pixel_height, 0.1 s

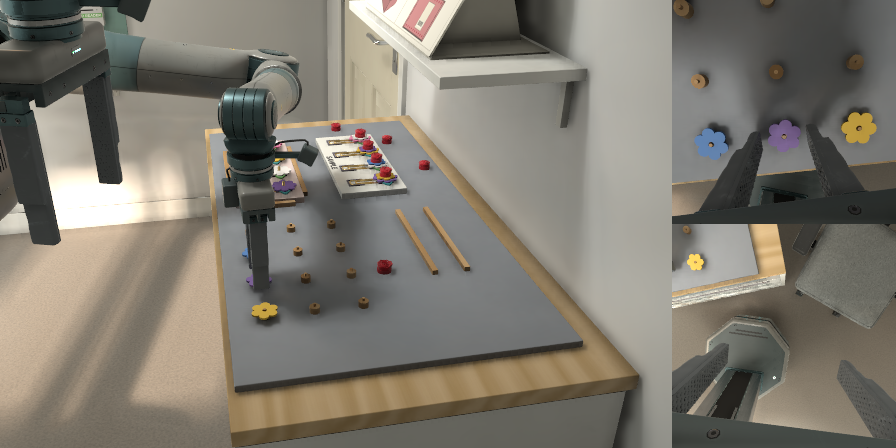R -262 305 644, 0 100 0, -15 0 -99, 128. L -125 576 948, 0 100 0, 22 0 -98, 52. Base. Camera 616, 0 46 89, 100 1 0

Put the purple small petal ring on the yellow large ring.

R079198311 L258273035500500500500 B500500500
